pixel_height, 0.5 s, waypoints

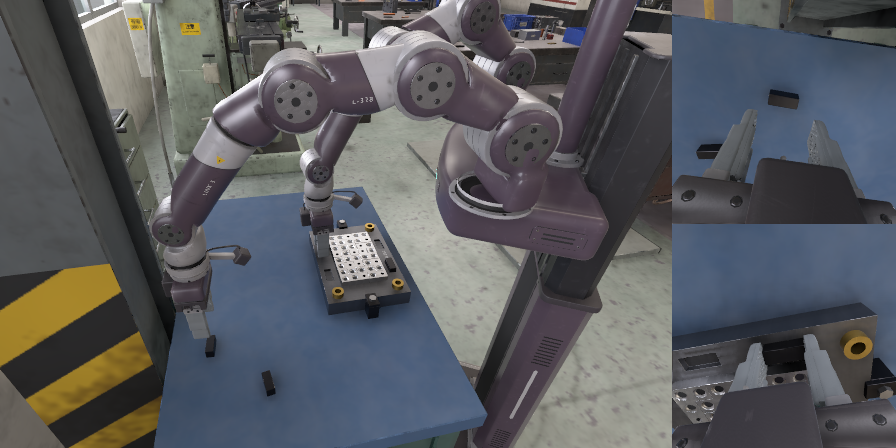R -26 597 749, 4 100 1, -21 0 98, 39. L -240 559 479, 0 100 0, -16 0 99, 52. Base. Camera 649, 1 58 82, 100 -2 0

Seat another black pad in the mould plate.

R321246051499500505490 L202318090499500500500 B500500500
